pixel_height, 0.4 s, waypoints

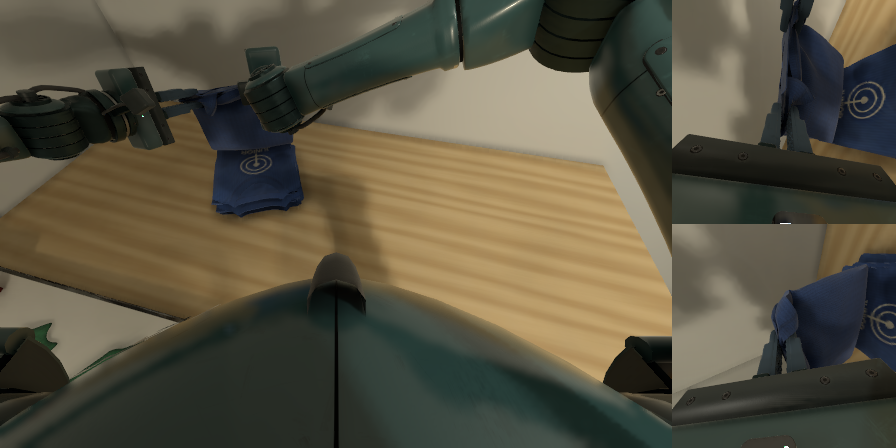R -135 238 495, -30 33 89, 7 94 -33, 7. L -265 247 458, 46 27 85, 7 94 -34, 9. Base. Head 0 54. Camera 480, 0 81 58, 100 0 0

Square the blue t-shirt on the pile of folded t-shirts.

R257053277501500500493 L184069264501500501495 B500500500
